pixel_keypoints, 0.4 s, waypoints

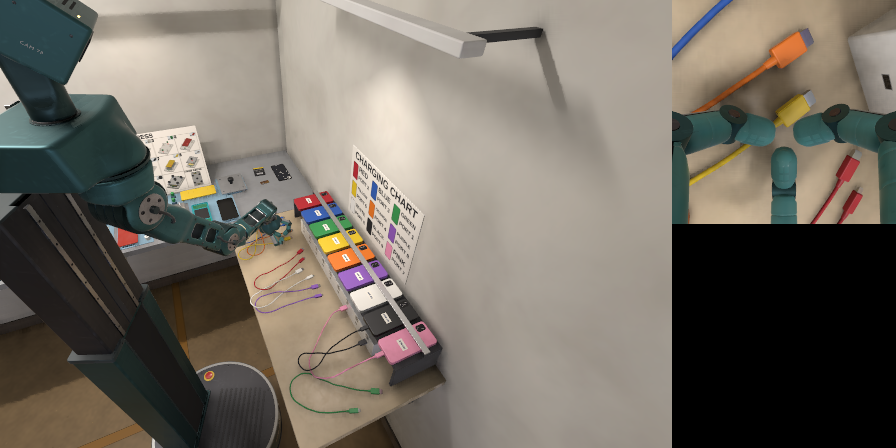R -228 56 1417, 37 53 77, 82 21 -54, 15, tips 0 -16 137, 14 8 136, -14 8 136. Base. Camera 1016, 3 -74 -67

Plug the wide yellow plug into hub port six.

R434500514446522510450523515t500500500i500500500m500500500 B500500500
